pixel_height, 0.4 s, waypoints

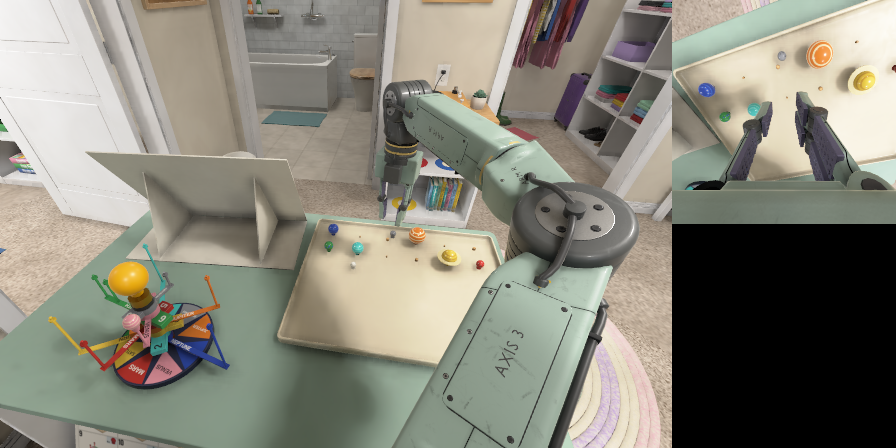R 128 410 578, 0 100 -1, 90 0 -44, 30. Base. Camera 532, 0 61 79, 100 0 0

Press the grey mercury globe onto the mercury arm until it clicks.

R394216074501525500500 B500500500
